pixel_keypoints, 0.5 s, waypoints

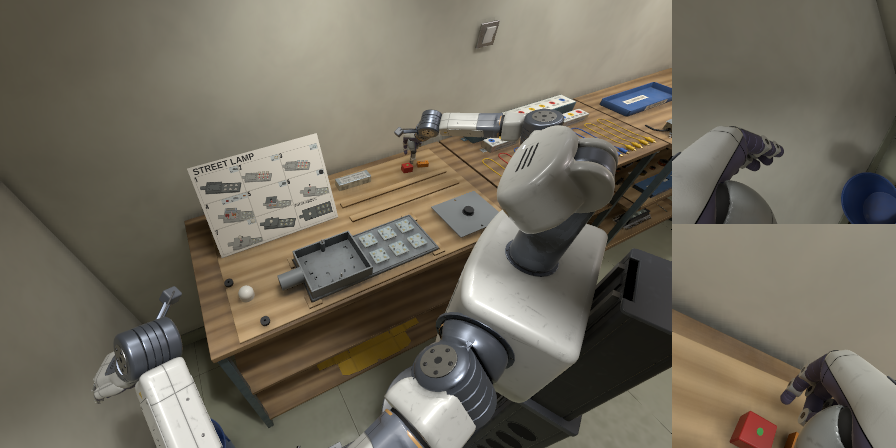R 289 -271 1306, 4 69 72, -19 -70 69, 31, tips 15 15 124, 15 79 125, 7 43 74, -9 40 66, -21 39 59. L -368 300 634, 3 69 73, 100 2 -6, 96, tips 15 12 123, 21 -106 124, 4 -106 125, -13 -107 122, -28 -104 102. Base. Camera 854, -4 -69 -72

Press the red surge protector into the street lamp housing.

R575360508572404511569396505t500505500i500495500m500500499l500500500 L277694500 B500500500
